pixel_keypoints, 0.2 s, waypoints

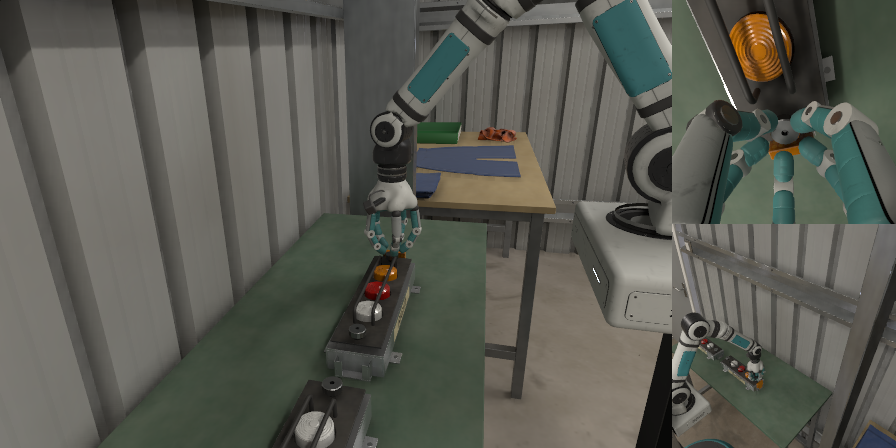R 121 47 997, 4 93 35, -7 -35 93, 27, tips 0 -22 147, 21 -6 147, 13 17 147, -12 17 146, -20 -7 147. Base. Camera 490, -4 -93 -35

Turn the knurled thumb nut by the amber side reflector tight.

R555452501563537501548526501t500500500i501499500m500500500r499501500l499500501 B500499500
